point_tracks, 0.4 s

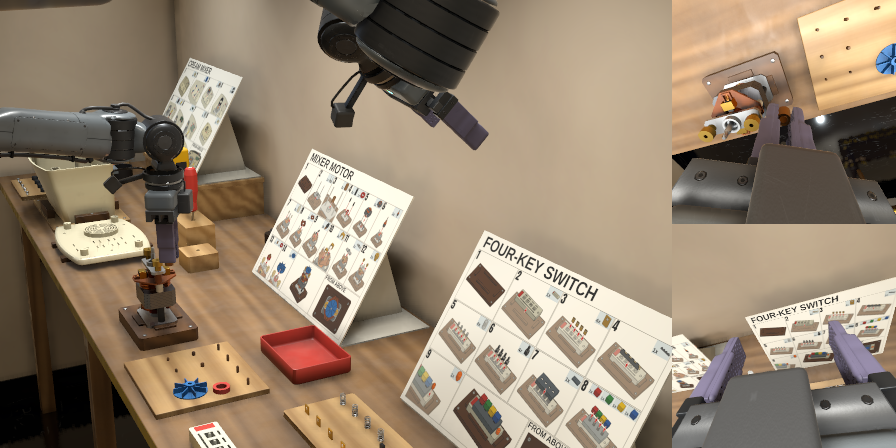R 154 -130 1190, 66 51 56, 42 37 -83, 94. L -295 52 1605, 1 95 31, -4 31 -95, 14. Base. Camera 720, 0 -95 -31
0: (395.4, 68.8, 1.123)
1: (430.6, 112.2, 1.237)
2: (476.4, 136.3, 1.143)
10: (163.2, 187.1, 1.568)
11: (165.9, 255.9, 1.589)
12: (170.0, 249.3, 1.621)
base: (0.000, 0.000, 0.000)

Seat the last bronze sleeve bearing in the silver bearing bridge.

0: (395.4, 68.8, 1.123)
1: (430.7, 112.2, 1.237)
2: (476.4, 136.4, 1.143)
10: (147.6, 166.9, 1.616)
11: (153.8, 233.1, 1.642)
12: (150.5, 228.8, 1.665)
